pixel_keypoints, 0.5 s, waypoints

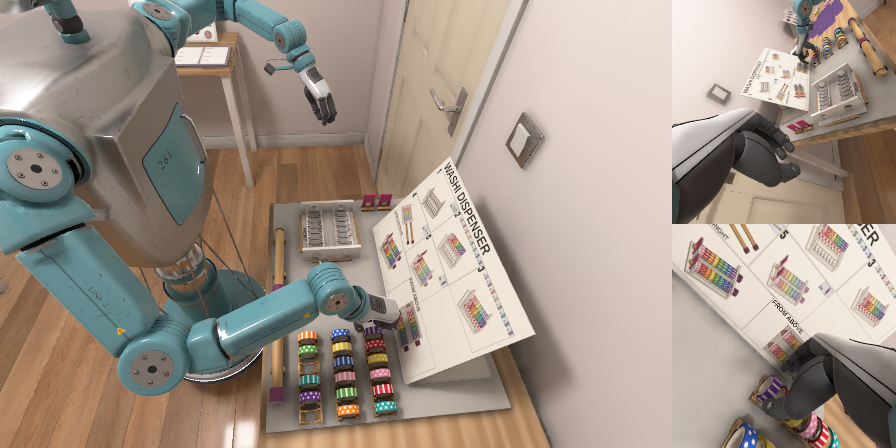R 86 226 718, -3 68 73, 99 -5 9, 31, tips 15 15 124, 16 78 125, 6 44 74. L -38 -308 950, 14 61 78, -64 -54 54, 16, tips 16 -31 124, 24 -62 125, 6 -62 125. Base. Camera 760, 4 -63 -78

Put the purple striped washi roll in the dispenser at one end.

R543617521525659518549656518t500500500i500500500m500500501 L478282500481336502491345498t500500500i500500500m500500500 B500500500
